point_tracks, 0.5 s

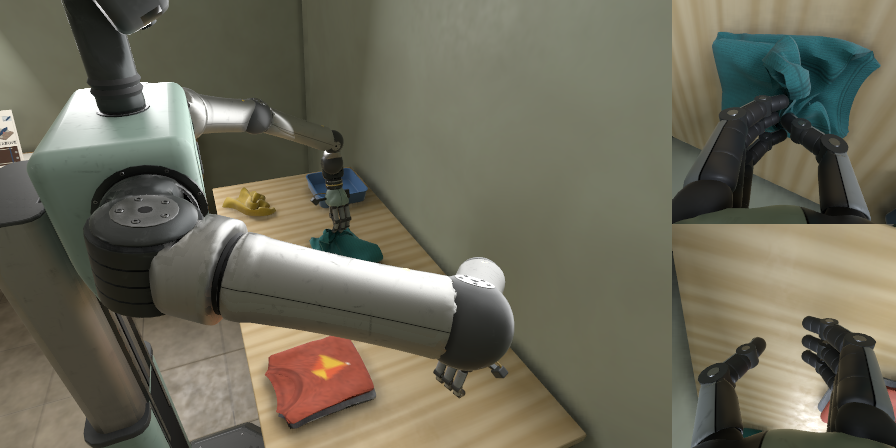R 282 339 869, 13 79 60, -76 47 -45, 42, tips 0 -31 145, 23 29 147, 0 29 147, -23 28 147. L 10 12 1390, 10 94 31, -45 -24 86, 0, tips 0 5 143, 23 -4 145, 0 -13 148, -23 -2 144. Base. Camera 897, 0 -82 -57
0: (463.9, 341.6, 0.797)
1: (468.6, 365.2, 0.882)
2: (451.7, 382.8, 0.855)
3: (0.000, -0.031, 0.145)
4: (0.023, 0.029, 0.147)
5: (0.000, 0.029, 0.147)
6: (-0.023, 0.028, 0.147)
10: (334.4, 194.0, 1.352)
11: (336.5, 225.6, 1.398)
12: (339.1, 227.0, 1.381)
13: (0.000, 0.005, 0.143)
14: (0.023, -0.004, 0.145)
15: (0.000, -0.013, 0.148)
16: (-0.023, -0.002, 0.144)
base: (0.000, 0.000, 0.000)

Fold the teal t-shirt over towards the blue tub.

0: (464.2, 341.8, 0.796)
1: (468.8, 365.3, 0.882)
2: (451.9, 383.0, 0.855)
3: (0.000, -0.030, 0.145)
5: (0.000, 0.028, 0.147)
6: (-0.023, 0.029, 0.147)
10: (329.9, 198.8, 1.402)
11: (332.7, 229.8, 1.442)
12: (335.1, 230.8, 1.424)
13: (0.000, -0.002, 0.140)
14: (0.023, -0.002, 0.144)
15: (0.000, -0.001, 0.143)
